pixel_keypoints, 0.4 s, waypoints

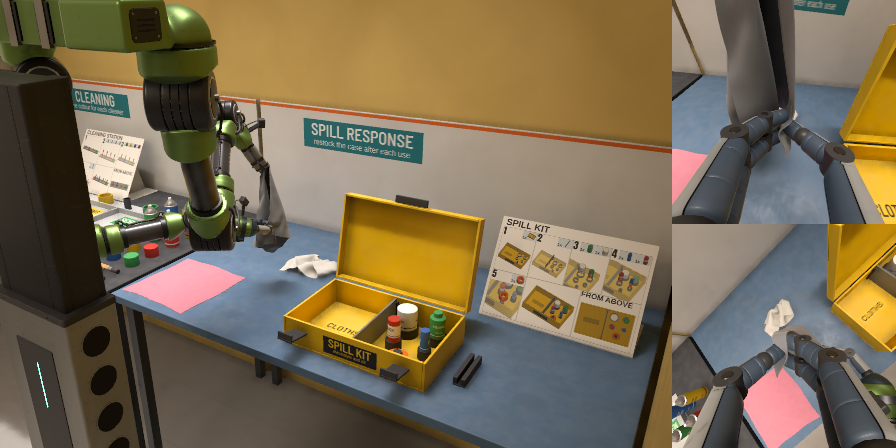R -222 -174 1752, 45 67 60, 33 49 -80, 0, tips 0 -7 146, 12 3 147, -12 1 147. L -207 10 1761, 52 2 86, 84 19 -51, 0, tips 0 7 146, 12 -3 147, -12 -3 148. Base. Camera 1736, -1 -93 -38

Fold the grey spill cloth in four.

R403365500t500522487i500481490m500482490 L404503500t500479488i500518491m500518490 B500500500
